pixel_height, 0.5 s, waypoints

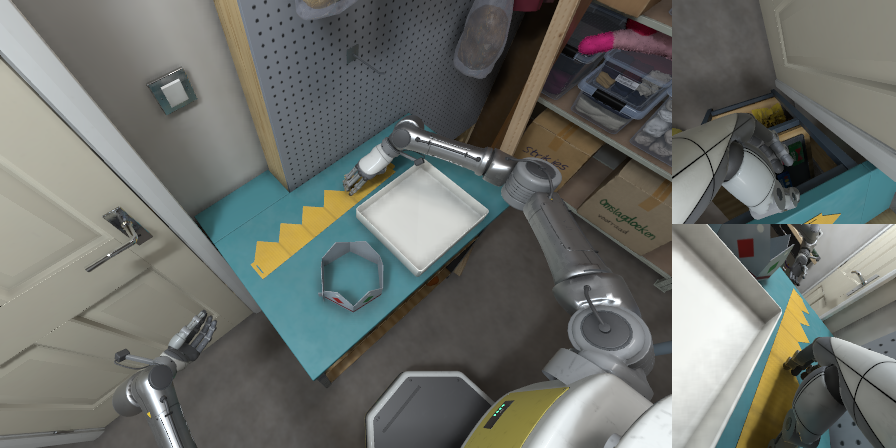R 68 913 658, -18 97 18, -82 -5 -57, 104, tips 8 -13 132, 25 112 135, 6 113 135, -11 113 131. L -391 914 218, 44 6 90, 13 -99 0, 28, tips 15 -28 134, 25 -73 136, 6 -72 135, -11 -73 131. Camera 926, -3 88 48, 100 3 0

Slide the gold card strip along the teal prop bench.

R340198010500499500492t501506502i500500500m500500500r500500500 L202316011500500500501t500500500i500500500r500500500
